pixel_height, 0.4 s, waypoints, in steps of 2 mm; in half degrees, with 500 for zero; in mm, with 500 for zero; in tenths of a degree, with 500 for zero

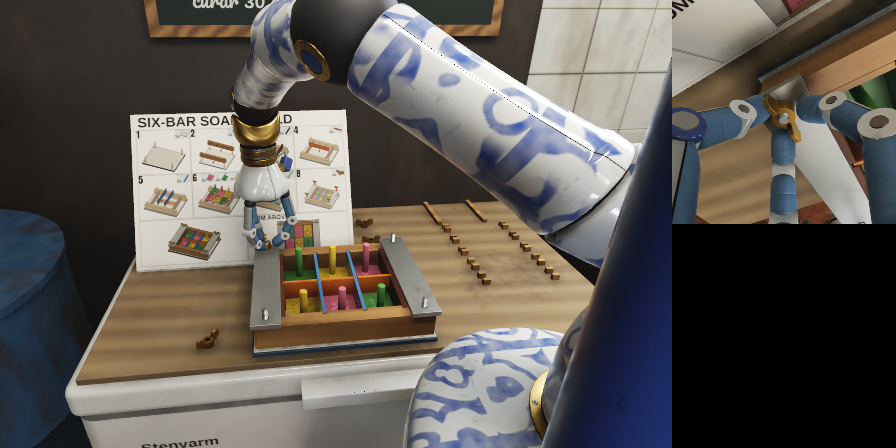R -125 393 694, 0 100 0, 61 0 -79, 20, tips 0 -19 146, 16 9 146, -14 7 145. Base. Camera 1336, 0 46 89, 100 -1 0

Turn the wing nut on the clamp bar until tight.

R265232477500498500502t500498500i500500500m500500500 B500501500
